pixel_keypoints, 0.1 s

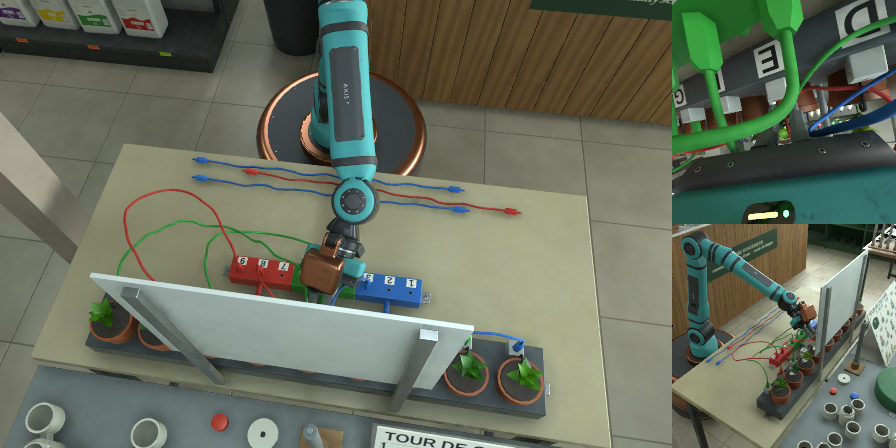R -37 169 970, -34 94 6, 92 34 -21, 15. Camera 1023, -2 -48 -87

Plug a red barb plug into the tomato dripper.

R501544501474628500484634503
